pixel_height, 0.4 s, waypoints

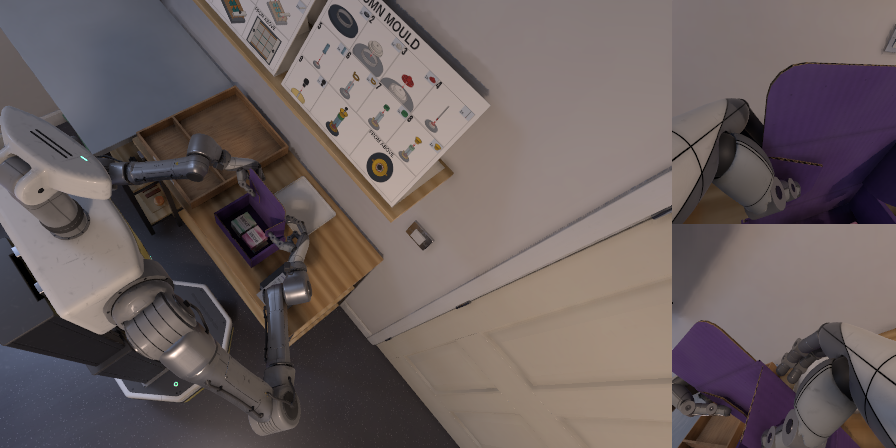R 52 1228 528, -66 26 70, 73 0 69, 61, tips 12 10 134, 26 87 136, 7 86 135, -11 43 71. L -34 1237 658, 41 74 -53, -79 0 -61, 2, tips 16 -33 133, 25 -51 135, 7 -51 133, -11 -47 60. Base. Camera 1400, 17 90 40, 98 -19 0

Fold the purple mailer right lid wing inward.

R280219174500500500501t500500500i500499500m500500500r500500500 L257192155500500500498t505462483i494519490m498515491r500500500 B500500500
